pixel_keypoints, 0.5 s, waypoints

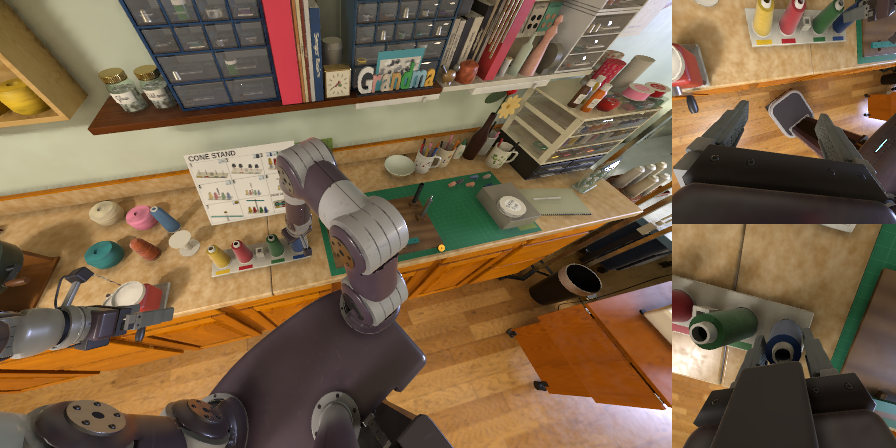R -154 52 860, -20 30 93, 79 -51 34, 51. L -434 207 522, 25 21 95, 97 -2 -25, 94. Base. Head -38 56. Camera 827, 0 -56 -83

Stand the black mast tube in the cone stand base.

R459500478449524477468506484 L246647500333634500296628500 B500500500
